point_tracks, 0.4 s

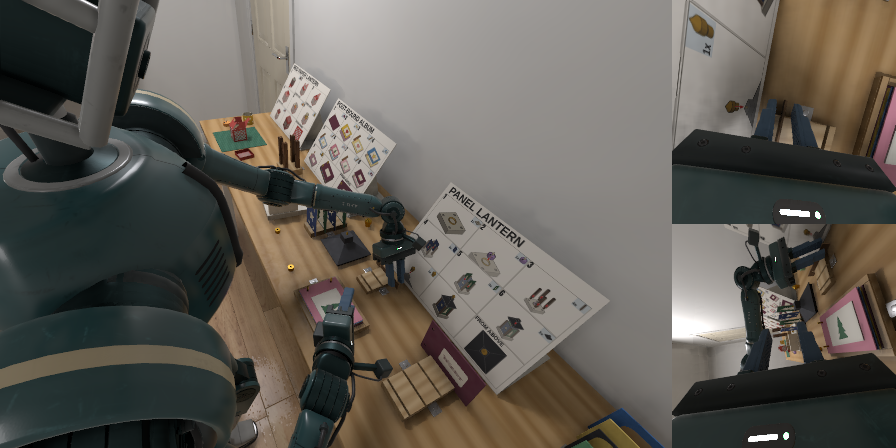R 27 162 649, 21 -46 86, 4 88 46, 36. L 169 158 878, 12 94 33, -88 25 -39, 22. Base. Camera 714, 7 -75 -66
0: (335.7, 347.3, 0.546)
1: (347.6, 290.3, 0.636)
2: (348.2, 311.0, 0.662)
10: (392.4, 239.9, 0.839)
11: (388.9, 281.6, 0.870)
12: (401.0, 276.8, 0.886)
base: (0.000, 0.000, 0.000)

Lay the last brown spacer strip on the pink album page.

0: (335.8, 346.8, 0.546)
1: (347.6, 289.9, 0.636)
2: (348.2, 310.7, 0.662)
10: (392.4, 243.3, 0.842)
11: (392.3, 283.4, 0.877)
12: (398.0, 281.1, 0.885)
